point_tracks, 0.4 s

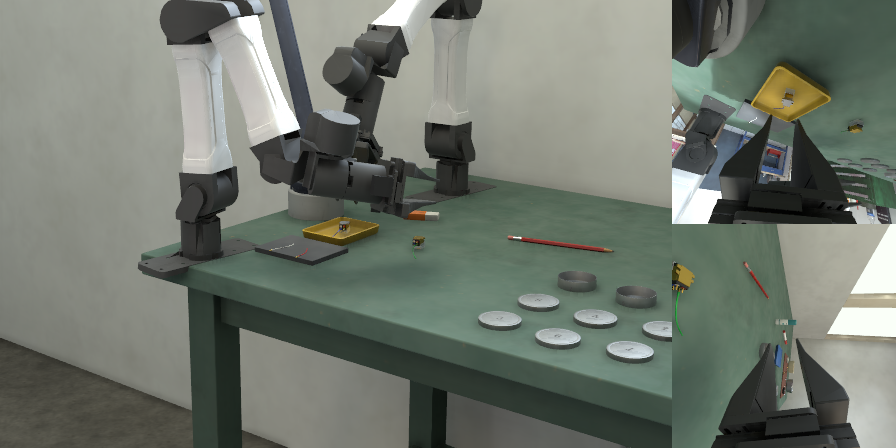R 143 -50 1698, 97 13 23, 15 -99 -8, 30. L 20 -48 1874, -23 95 -23, 95 16 -27, 30. Camera 522, 0 -96 -27
0: (352.9, 179.1, 1.671)
1: (426.5, 206.2, 1.700)
2: (431.6, 173.3, 1.696)
10: (362.7, 127.9, 1.901)
11: (360.9, 196.7, 1.867)
12: (332.5, 192.0, 1.881)

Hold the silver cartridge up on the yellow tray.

0: (352.7, 179.2, 1.671)
1: (426.4, 206.2, 1.700)
2: (431.5, 173.3, 1.696)
10: (355.1, 149.9, 1.903)
11: (358.9, 219.0, 1.869)
12: (330.2, 216.4, 1.882)
